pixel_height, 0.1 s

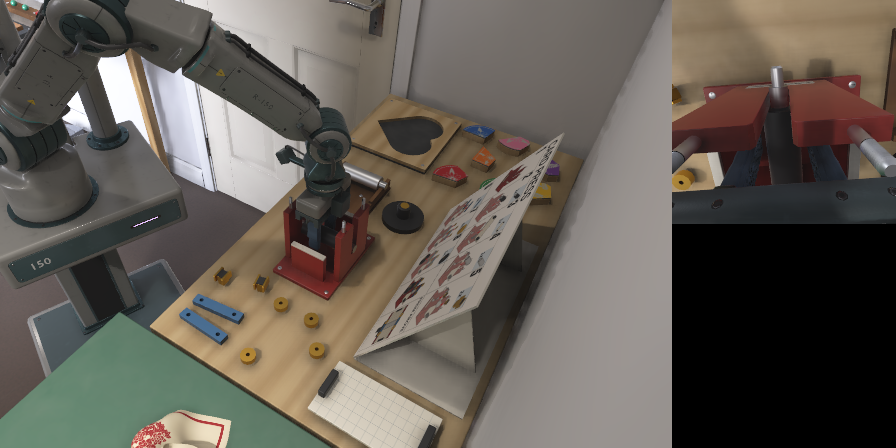R -1 695 654, -1 100 0, 51 1 86, 44. Base. Camera 753, 2 71 70, 100 -3 0

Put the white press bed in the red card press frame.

R320224085500505500500 B500500500
